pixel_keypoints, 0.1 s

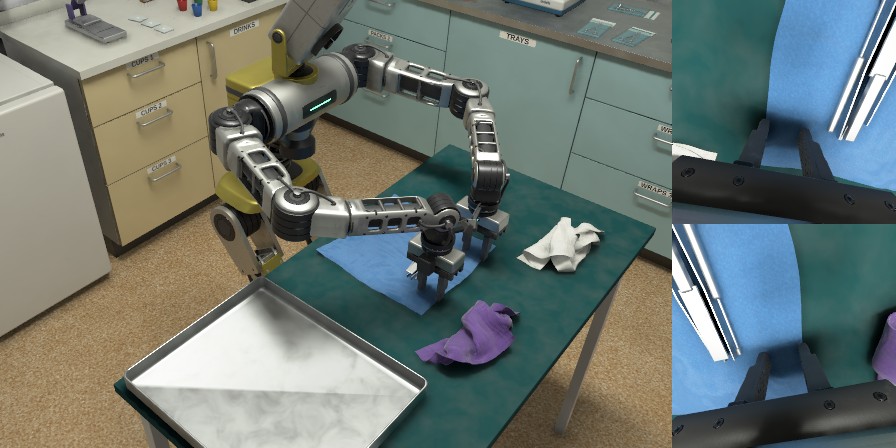R 204 141 1427, -1 79 62, 76 41 -51, 36. L 321 61 1529, -1 79 62, -76 -40 51, 36. Base. Camera 1003, 1 -79 -62

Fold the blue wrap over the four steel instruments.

R599534501583589501604606501 L644477501 B500500500
